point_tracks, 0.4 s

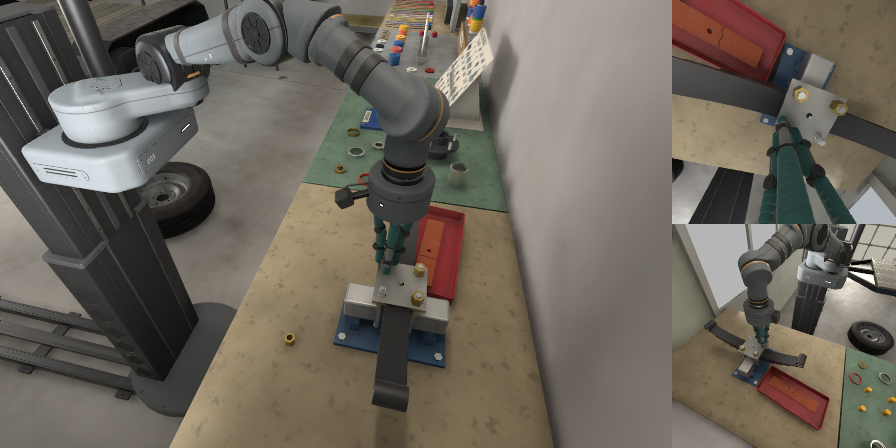R 96 69 675, -2 74 68, 77 44 -46, 18. Base. Camera 669, 2 -73 -68
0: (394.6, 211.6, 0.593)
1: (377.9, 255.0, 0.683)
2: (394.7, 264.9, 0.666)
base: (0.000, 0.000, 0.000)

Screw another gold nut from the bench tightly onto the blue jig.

0: (394.3, 211.4, 0.594)
1: (384.9, 253.1, 0.687)
2: (386.5, 266.7, 0.662)
